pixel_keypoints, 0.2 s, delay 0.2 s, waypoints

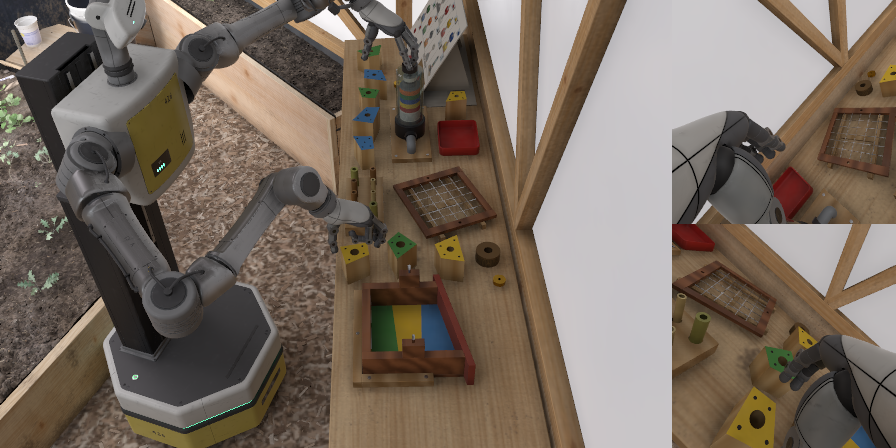R 43 42 1640, 7 73 68, 98 -16 7, 80, tips 11 3 134, 25 99 136, 6 99 136, -11 43 72. L 127 -406 1812, 7 73 69, -93 -20 31, 104, tips 9 10 133, 25 -112 135, 6 -113 135, -11 -113 131. Base. Camera 1268, -7 -72 -69

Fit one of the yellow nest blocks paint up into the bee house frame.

R516475516495539515542528515t500500500i500500500m500500500r500501499 L549189500526250500573260500
